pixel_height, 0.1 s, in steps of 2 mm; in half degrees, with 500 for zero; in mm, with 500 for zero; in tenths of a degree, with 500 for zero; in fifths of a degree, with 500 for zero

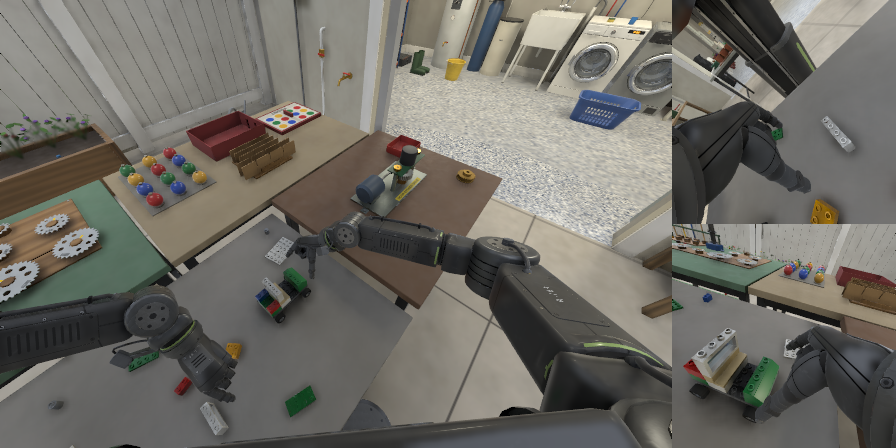R -101 574 350, -34 87 -37, -73 0 68, 61, tips 12 -11 103, 13 89 104, 5 36 62, -8 34 55, -18 33 50. L -232 559 77, 0 100 1, -75 -1 66, 54, tips 12 6 104, 12 -84 105, 6 -36 62, -9 -34 55, -18 -33 50. Base. Head -4 49. Camera 1435, 0 75 66, 100 0 0

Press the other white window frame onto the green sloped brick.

R299264430t500500500i500500500m500500499r500500500l499500499 L210401428499500500499t500500500i500500500r500500500l500500500 B500500500
